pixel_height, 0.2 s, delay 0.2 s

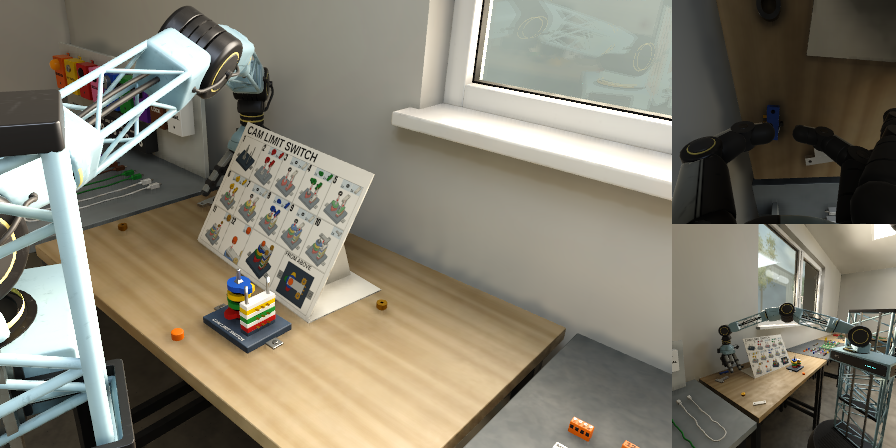R -199 584 1433, -1 100 -1, -75 -1 -66, 21, tips 0 -24 158, 30 125 157, 0 21 160, -30 125 157. Camera 636, 1 43 90, 100 -3 0

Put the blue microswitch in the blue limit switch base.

R257189049501501499499t500500499i500500500m500500500r500500500
